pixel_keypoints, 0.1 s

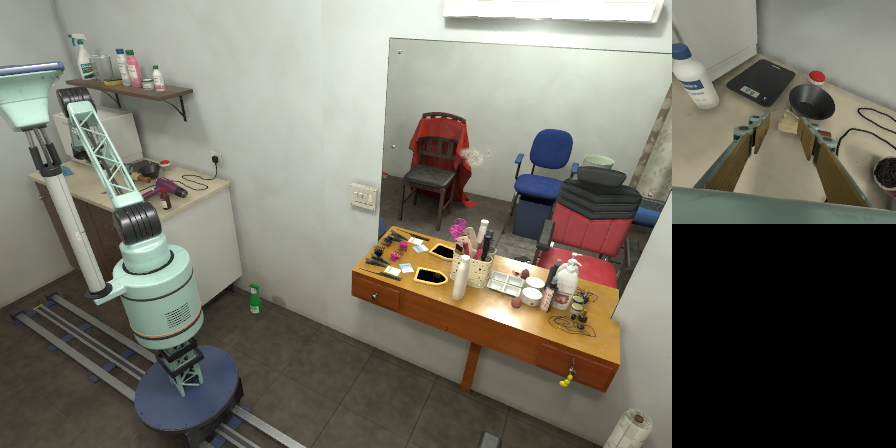R -1294 -336 2435, 16 18 97, 99 3 -16, 56. Base. Camera 1957, -1 -86 -51

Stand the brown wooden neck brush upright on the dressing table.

R281406501287418499300416503 B500500500
